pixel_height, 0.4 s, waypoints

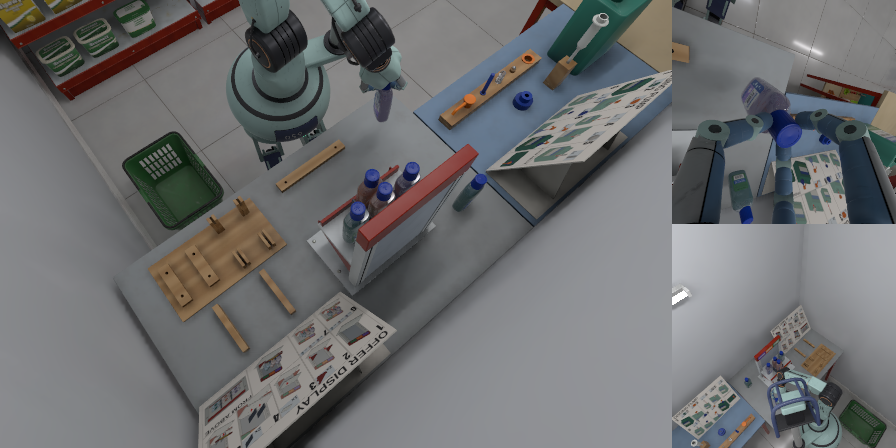R 130 739 646, 27 88 40, 83 -42 36, 27, tips 0 -22 146, 19 11 146, -17 9 146. Base. Camera 975, 1 94 35, 100 -1 0

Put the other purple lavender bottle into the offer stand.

R386083310499549501485t500511494i485493493m516492491
